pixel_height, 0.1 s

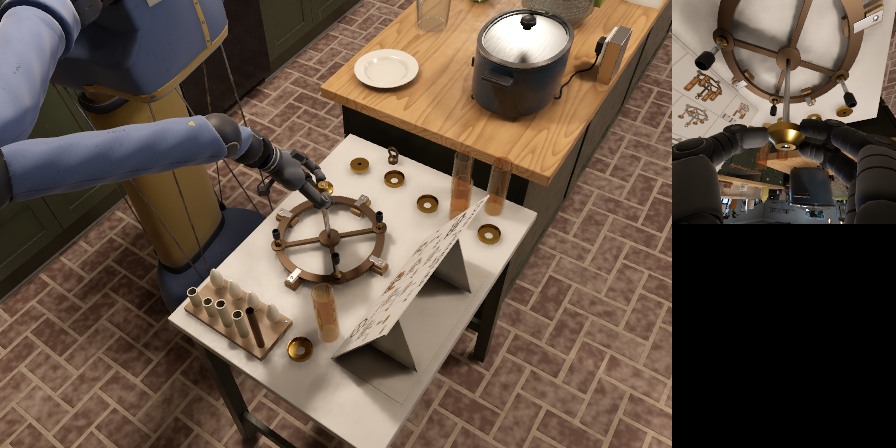R -100 1045 984, 55 80 23, -39 1 92, 34, tips 0 -29 159, 15 27 159, -15 29 161. Base. Camera 1255, -5 77 64, 100 7 0

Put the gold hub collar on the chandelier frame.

R323190208500500500485t500506497i500498501m500492497 B500500500
